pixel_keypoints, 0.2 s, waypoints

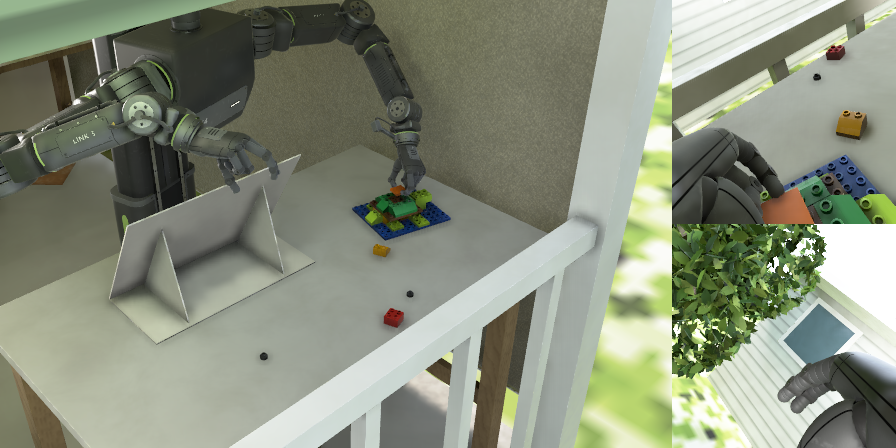R -137 -74 1329, 48 80 36, 83 -29 -47, 69, tips 13 -1 104, 20 80 105, 5 80 105, -8 34 55, -18 33 50. L 152 -78 1964, -32 88 35, -49 -47 73, 17, tips 14 -19 91, 14 -58 92, 5 -38 53, -8 -36 47, -18 -35 43. Base. Camera 1077, 0 -84 -55

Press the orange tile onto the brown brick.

R379341500396445501439418499t500500500m500500500r500500500l500500500 L576386500556450498562456503t500496498i500507497m500500500r500500500l500500500 B500500500
